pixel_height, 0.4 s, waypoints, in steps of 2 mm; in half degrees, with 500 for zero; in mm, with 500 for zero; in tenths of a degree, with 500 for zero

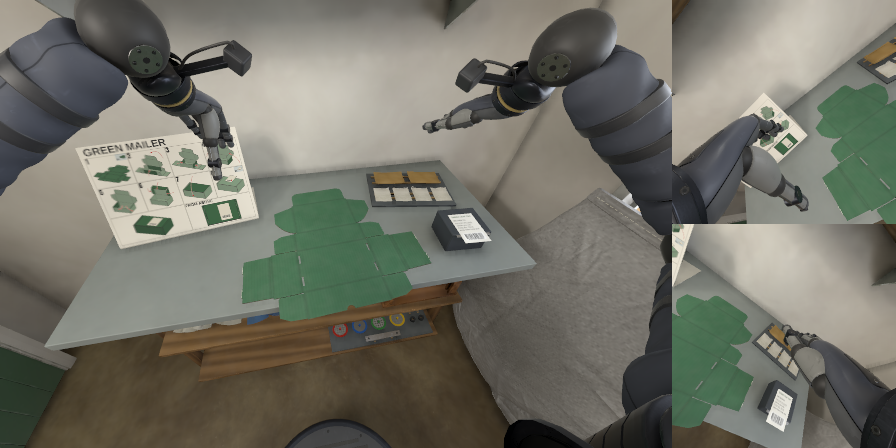R 236 251 439, 0 100 0, -16 0 99, 29, tips 58 103 74, 26 140 101, 5 153 102, -18 144 98, -40 121 87. L -215 233 416, 0 100 0, 16 0 -99, 96, tips 15 12 123, 21 -106 124, 4 -106 125, -13 -107 122, -28 -104 102. Base. Camera 1428, 0 70 71, 100 0 0

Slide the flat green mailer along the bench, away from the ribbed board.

R444193551502490501499t498501500i500503496m500500500r500500499l500501498 L234192564 B500500501
